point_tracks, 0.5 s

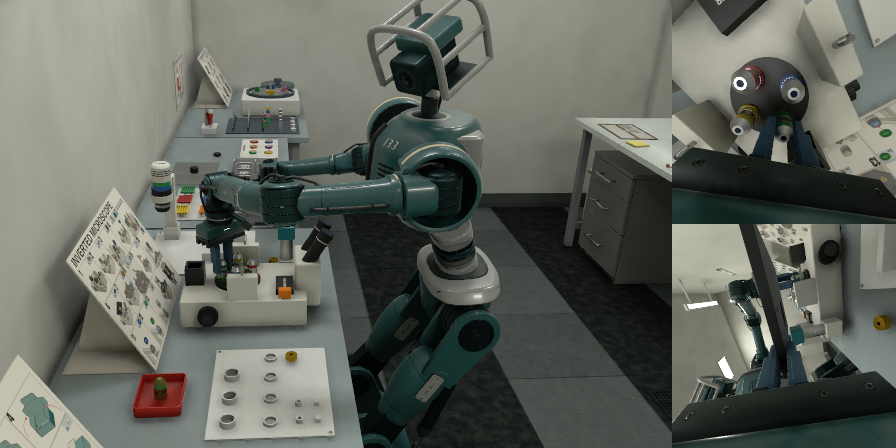R -194 -81 1881, 6 40 -91, -3 92 40, 10. L -275 103 1614, -2 92 39, -67 28 -69, 23. Base. Camera 847, 3 -92 -39
0: (267.8, 179.9, 1.991)
1: (266.3, 189.5, 1.875)
2: (266.3, 199.4, 1.887)
10: (219.0, 219.9, 1.567)
11: (214.5, 268.5, 1.599)
12: (228.3, 262.9, 1.628)
base: (0.000, 0.000, 0.000)

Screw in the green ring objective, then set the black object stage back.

0: (267.9, 180.3, 1.991)
1: (266.4, 190.3, 1.876)
2: (266.3, 197.1, 1.884)
10: (218.0, 220.1, 1.565)
11: (211.5, 269.8, 1.592)
12: (229.6, 261.8, 1.633)
